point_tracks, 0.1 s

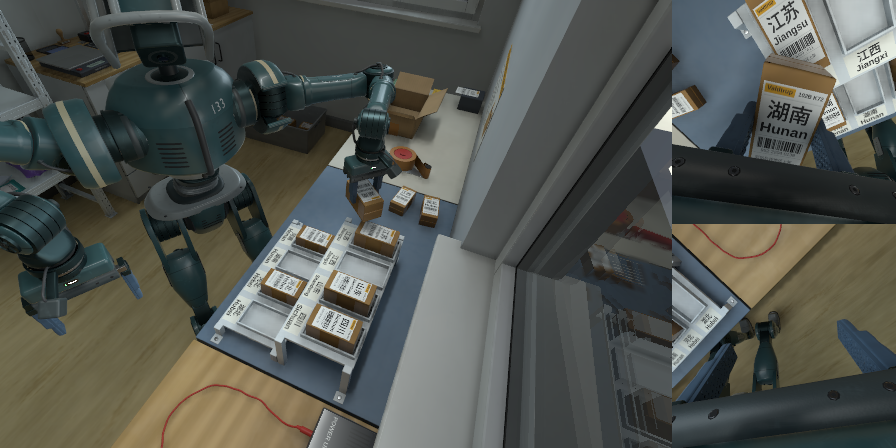R -408 145 592, -5 69 72, -80 40 -45, 110. L 74 -77 902, -4 68 73, -92 27 -30, 55. Base. Camera 1617, 5 -69 -72
0: (62.4, 265.2, 0.505)
1: (138.1, 288.9, 0.621)
2: (54.5, 327.6, 0.563)
10: (368.1, 156.2, 0.814)
11: (350.4, 197.4, 0.891)
12: (375.9, 190.4, 0.913)
base: (0.000, 0.000, 0.000)

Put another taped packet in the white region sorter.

0: (62.3, 265.3, 0.505)
1: (138.1, 289.0, 0.621)
2: (54.5, 327.7, 0.562)
10: (347.5, 162.5, 0.799)
11: (333.4, 205.9, 0.870)
12: (354.8, 194.7, 0.902)
